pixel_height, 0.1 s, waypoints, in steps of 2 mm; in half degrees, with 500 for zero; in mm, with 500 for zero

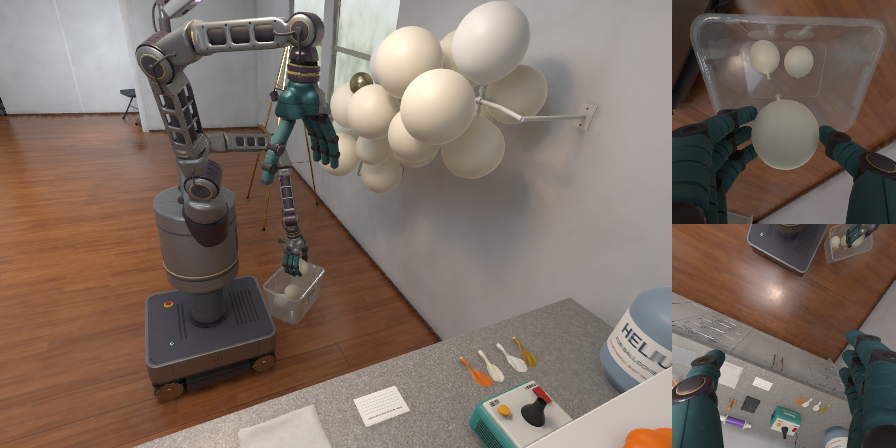R -72 393 985, -1 100 0, 64 1 77, 202, tips 0 -119 232, 37 116 235, 0 116 235, -37 116 235. L -110 1412 1825, 18 98 -1, 41 -6 91, 111, tips 0 73 232, 37 -56 235, 0 -67 235, -37 -55 235. Camera 1774, 4 51 86, 100 -9 0

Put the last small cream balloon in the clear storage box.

R299164691500500500500t500500500i500500500m500500500r500500500 L297274152500500500486t500495500i500503500m500501500r500502500
